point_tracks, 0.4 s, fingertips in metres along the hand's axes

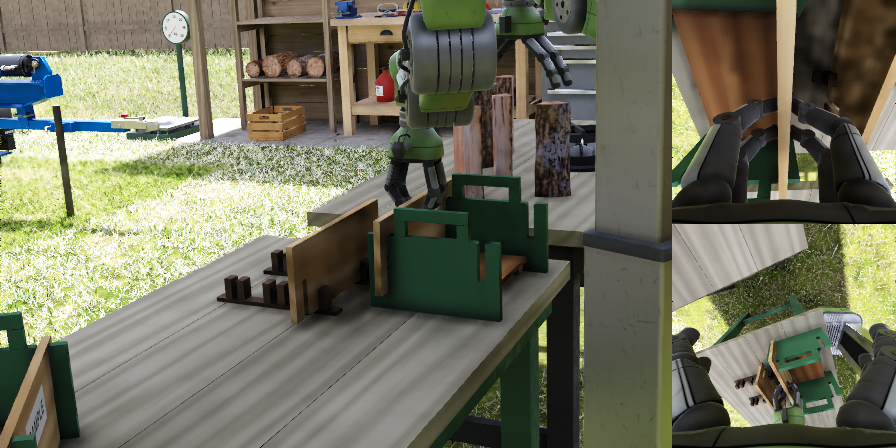R 355 -268 1916, 6 97 25, 68 15 -72, 126, tips 19 -94 133, 18 95 133, -18 94 133, -18 -95 133. L 142 -26 1758, 2 96 27, -88 -12 46, 5, tips 18 10 145, 18 -11 146, -18 -11 146, -18 10 146. Base. Camera 583, -6 -96 -26
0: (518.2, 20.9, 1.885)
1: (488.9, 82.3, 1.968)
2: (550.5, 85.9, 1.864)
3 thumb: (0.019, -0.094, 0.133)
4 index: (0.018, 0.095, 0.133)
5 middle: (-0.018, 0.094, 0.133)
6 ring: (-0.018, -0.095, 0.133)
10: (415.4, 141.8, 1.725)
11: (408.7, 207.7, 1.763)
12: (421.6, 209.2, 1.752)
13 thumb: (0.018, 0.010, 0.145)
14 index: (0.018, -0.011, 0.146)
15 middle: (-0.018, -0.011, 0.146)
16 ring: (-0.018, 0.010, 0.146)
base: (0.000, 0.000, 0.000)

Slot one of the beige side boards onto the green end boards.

0: (518.0, 20.8, 1.885)
1: (488.6, 82.2, 1.968)
2: (550.3, 85.9, 1.864)
3 thumb: (0.019, -0.095, 0.132)
10: (411.9, 154.7, 1.734)
11: (409.3, 220.5, 1.770)
12: (419.6, 221.3, 1.760)
13 thumb: (0.018, -0.018, 0.128)
14 index: (0.018, 0.030, 0.117)
15 middle: (-0.018, 0.029, 0.117)
16 ring: (-0.018, -0.030, 0.117)
